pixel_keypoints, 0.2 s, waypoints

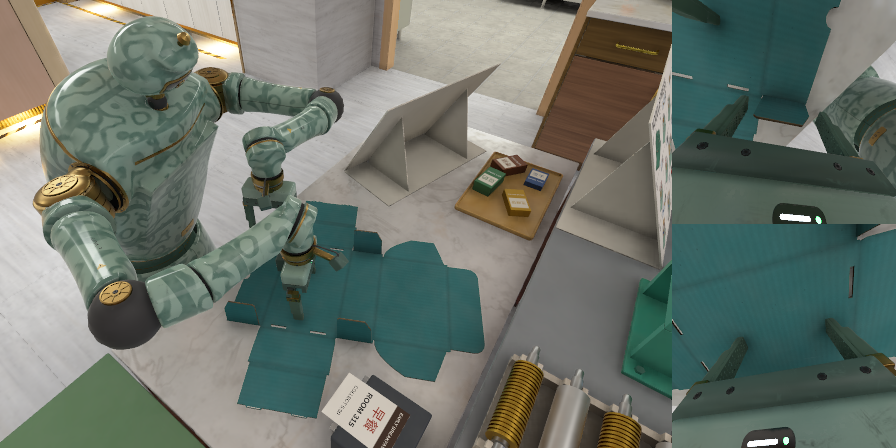R -67 143 826, 4 71 70, -16 70 -70, 110. L -148 5 919, -1 76 65, -99 -12 12, 95. Base. Camera 702, 0 -70 -71

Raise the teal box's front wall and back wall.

R463548510475566511461643506 L440438489421497490468505490 B500500500
